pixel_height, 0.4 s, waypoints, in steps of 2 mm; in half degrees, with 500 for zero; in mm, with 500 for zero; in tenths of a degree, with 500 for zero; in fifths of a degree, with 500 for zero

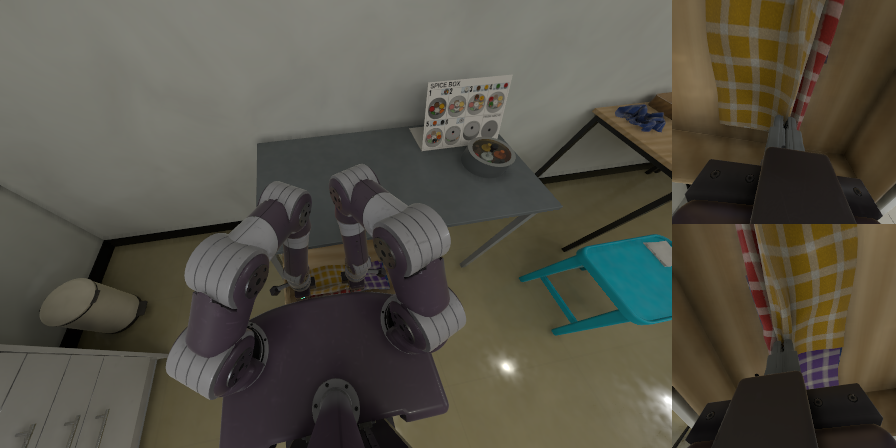R 63 847 258, -1 100 1, -18 -1 98, 3. L -117 861 230, 0 100 0, 18 0 -98, 5. Base. Head -10 58. Camera 1587, 0 85 53, 100 0 0

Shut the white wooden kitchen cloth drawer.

R352286371500500499520 L304295364500500501517 B500500500
